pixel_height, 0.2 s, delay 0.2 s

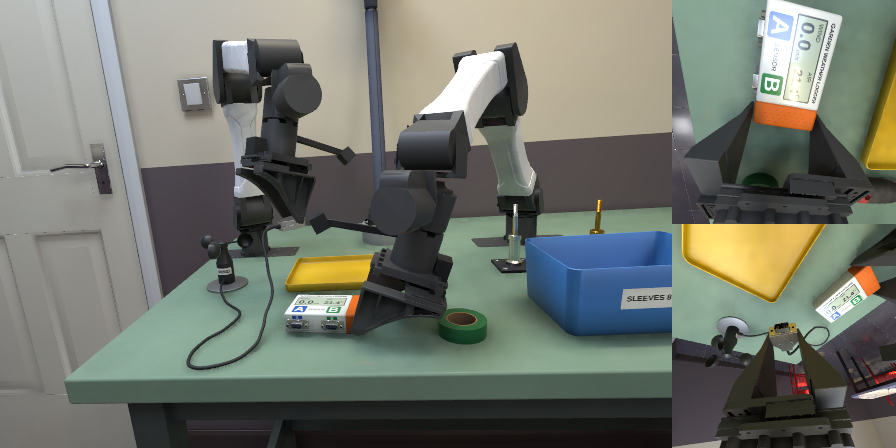R -78 131 652, -16 96 -21, 65 -6 -76, 32. L 17 248 515, -31 95 5, 21 2 98, 75. Camera 264, -2 22 97, 100 7 0

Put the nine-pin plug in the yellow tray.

R327235084501500498490 L370288050502501499500
